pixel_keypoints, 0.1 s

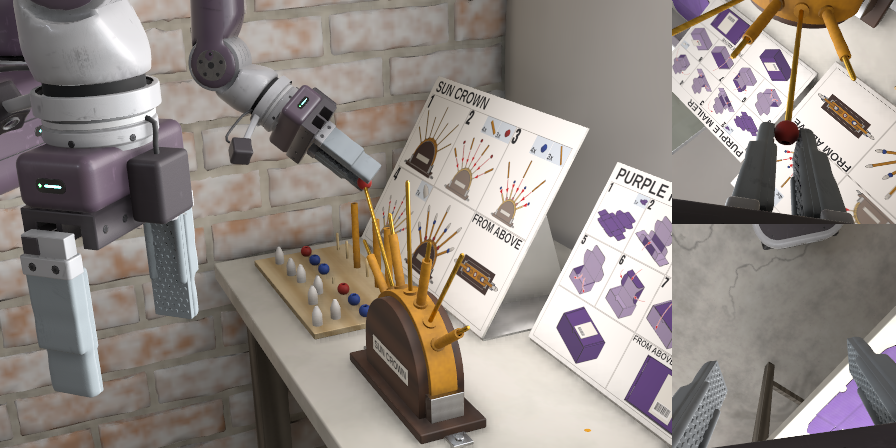R -125 65 558, 5 94 34, 38 -33 86, 94. L 35 -63 1130, 79 61 0, -24 31 92, 17. Base. Camera 1317, -5 -94 -34

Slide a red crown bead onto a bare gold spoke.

R268373500235725500343604500 L453350497527446495534433499 B500500500
